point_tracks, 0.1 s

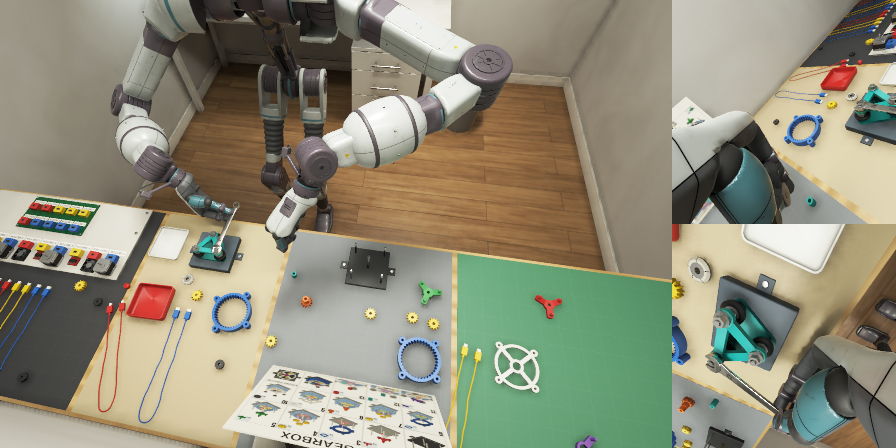R -329 -33 1076, 94 31 -14, -2 47 88, 0, tips 21 48 153, 29 68 154, 6 65 153. L -122 40 932, 5 52 85, 61 -69 38, 0, tips 30 -54 100, 26 -60 154, 8 -54 93. Base. Camera 984, -4 -52 -85
0: (193.5, 200.5, 1.093)
1: (227.1, 210.5, 1.067)
2: (228.8, 213.8, 1.085)
3: (0.021, 0.048, 0.153)
4: (0.029, 0.068, 0.154)
5: (0.006, 0.065, 0.153)
10: (281.1, 213.5, 0.830)
11: (291.7, 235.3, 0.936)
12: (286.7, 240.6, 0.928)
13: (0.030, -0.054, 0.100)
14: (0.026, -0.060, 0.154)
15: (0.008, -0.054, 0.093)
base: (0.000, 0.000, 0.000)

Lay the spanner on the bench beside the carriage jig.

0: (192.2, 202.0, 1.090)
1: (226.8, 210.5, 1.067)
2: (228.4, 213.8, 1.085)
3: (0.023, 0.068, 0.146)
4: (0.029, 0.052, 0.148)
5: (0.006, 0.058, 0.151)
10: (281.5, 213.7, 0.830)
11: (292.0, 235.4, 0.936)
12: (287.0, 240.7, 0.928)
13: (0.030, -0.055, 0.100)
